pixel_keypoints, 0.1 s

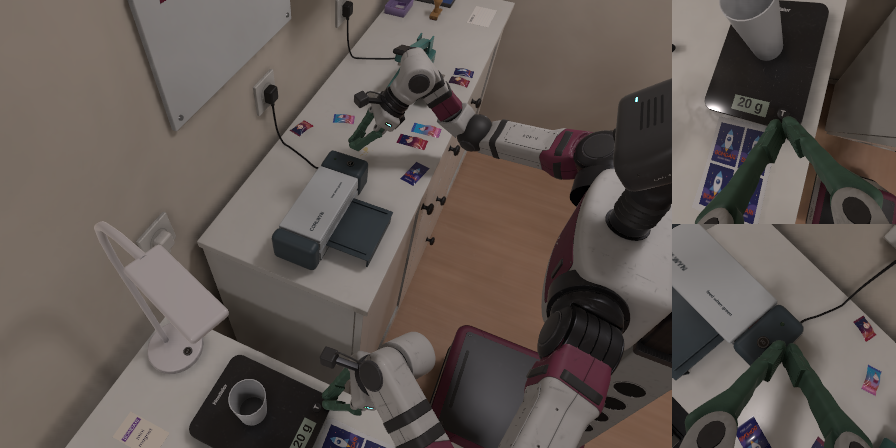R 47 -189 1117, -58 56 59, -12 -78 62, 0. L -8 314 858, -55 54 64, -4 -78 62, 0. Camera 876, 0 -62 -78

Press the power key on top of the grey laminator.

R549333493516390493515381493 L535727500495751500495768500
